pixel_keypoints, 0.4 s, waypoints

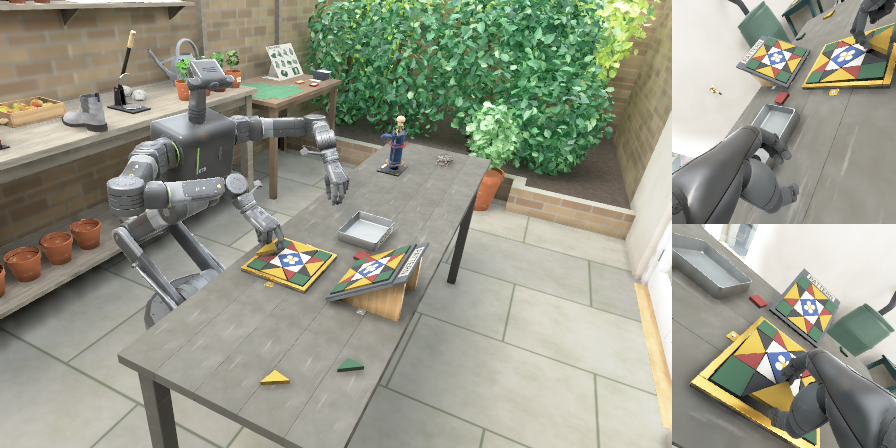R -214 70 1448, 2 89 45, 90 18 -39, 36, tips 15 22 124, 24 70 125, 6 77 125, -10 43 56, -22 42 51. L -13 -95 1695, -8 87 48, -50 -45 74, 33, tips 15 -23 124, 24 -71 125, 6 -71 125, -10 -40 66, -21 -39 59. Base. Camera 823, 7 -87 -48

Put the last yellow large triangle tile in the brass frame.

R429482505428530502439533506t501515497i499492499m500493498r500500500l500500500 L498418500493458498498465502t500500500i500500500m500500499r500500500l500500500 B500500500
